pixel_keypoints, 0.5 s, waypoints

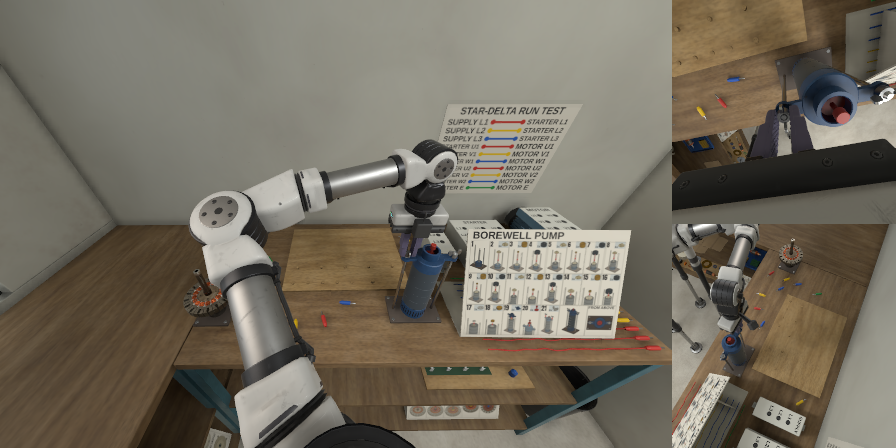R 175 64 544, 0 80 60, 100 0 1, 15. Base. Camera 624, 0 -80 -59

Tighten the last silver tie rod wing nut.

R582476495557538496583538496 B500500500
